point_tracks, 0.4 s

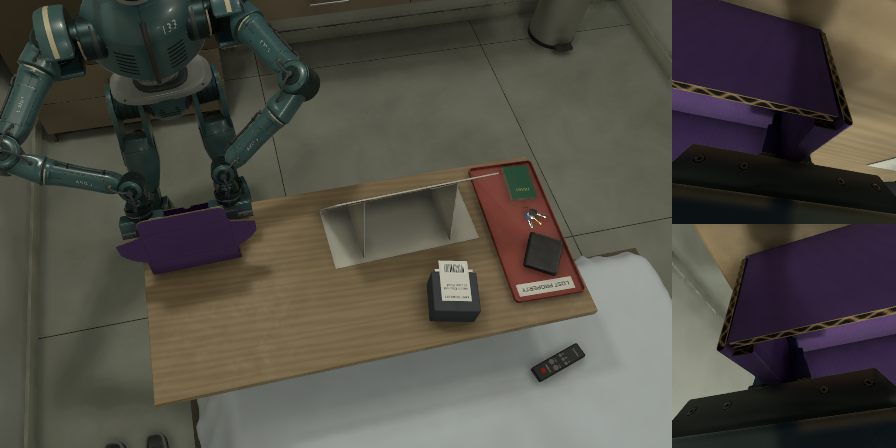R -496 83 1622, 8 85 52, 97 -19 16, 15. L -273 40 1657, 9 85 52, 97 -19 15, 9. Base. Camera 2283, 4 -50 -86
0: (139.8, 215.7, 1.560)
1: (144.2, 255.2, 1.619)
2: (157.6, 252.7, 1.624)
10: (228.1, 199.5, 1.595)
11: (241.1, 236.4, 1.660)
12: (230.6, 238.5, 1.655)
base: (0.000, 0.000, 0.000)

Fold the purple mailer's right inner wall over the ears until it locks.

0: (139.7, 215.8, 1.564)
1: (141.1, 256.0, 1.621)
2: (160.1, 252.4, 1.628)
10: (228.1, 199.6, 1.597)
11: (244.7, 236.4, 1.660)
12: (226.6, 239.8, 1.653)
